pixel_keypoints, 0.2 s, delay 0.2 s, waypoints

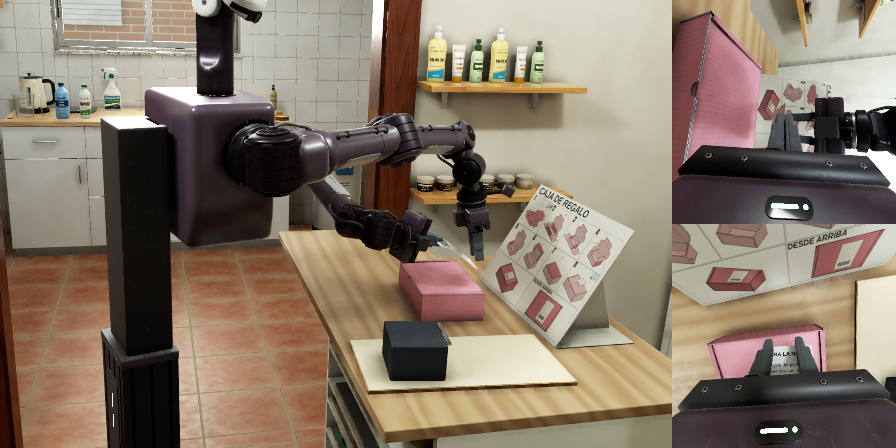R 337 69 1790, 14 94 30, 9 28 -95, 30. L 236 39 1769, 70 11 71, 37 -90 -23, 0. Base. Camera 1583, 4 -96 -29

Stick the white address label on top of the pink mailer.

R635471499637537500643547500 L566516499600519500597527499 B496496525
